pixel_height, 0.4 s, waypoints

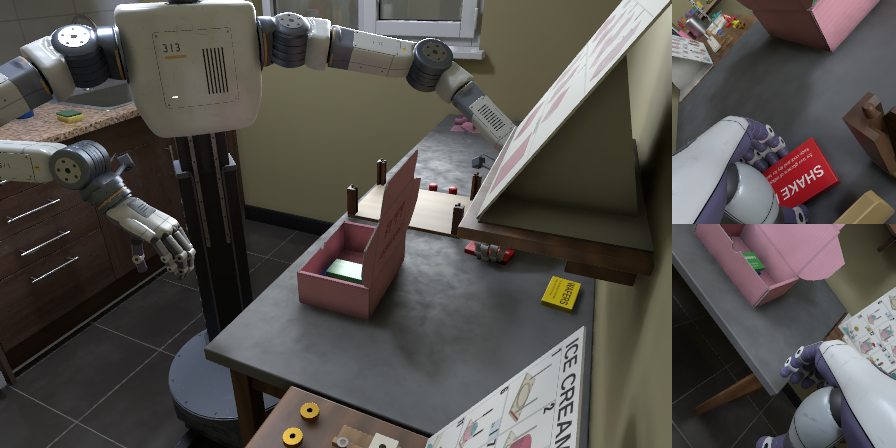R -325 472 735, -1 100 -7, 99 0 -12, 68, tips 15 5 125, 21 88 125, 4 88 125, -13 89 122, -28 90 109. L 342 588 963, 0 100 0, 63 0 77, 53, tips 16 -12 125, 21 -80 126, 4 -80 125, -13 -79 122, -28 -90 109. Base. Camera 602, -1 47 88, 100 2 0

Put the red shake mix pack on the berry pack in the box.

R163266130500500500501i500500500m500500500r500500500l500500500 L488244024500500499483t500486498i500508499m501505499r500503500l500500500 B500500499
